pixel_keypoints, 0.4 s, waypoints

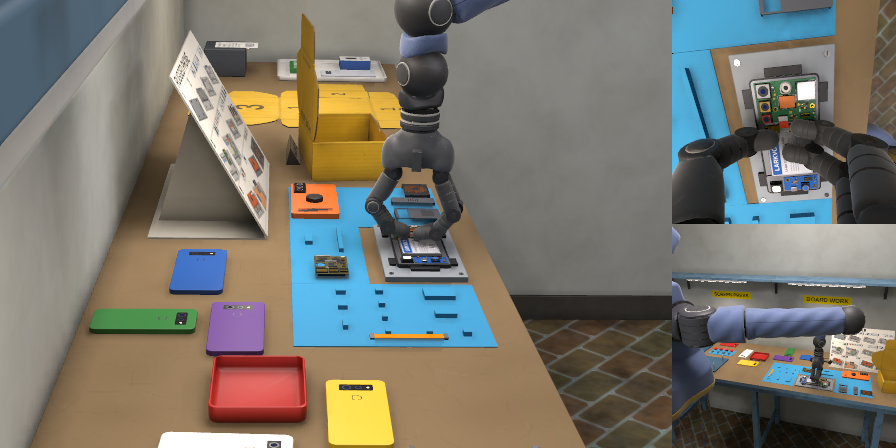R 122 21 1765, -3 94 33, 99 6 -10, 7, tips 0 -17 159, 15 17 162, -15 9 157. Base. Camera 622, 3 -94 -33

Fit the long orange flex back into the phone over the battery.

R581399478566508480587512476t500501500i500499499m500504502 B500500500
